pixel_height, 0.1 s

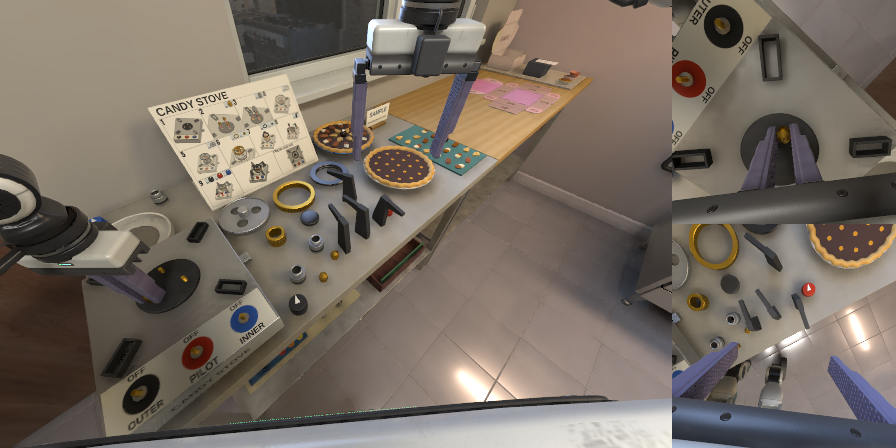R 105 209 351, 0 100 0, 100 0 7, 128. L -352 406 175, 0 100 0, -100 0 0, 18. Base. Camera 491, 0 76 65, 100 0 0

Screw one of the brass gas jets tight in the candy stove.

R396149282 L148294085500531500482 B500500500
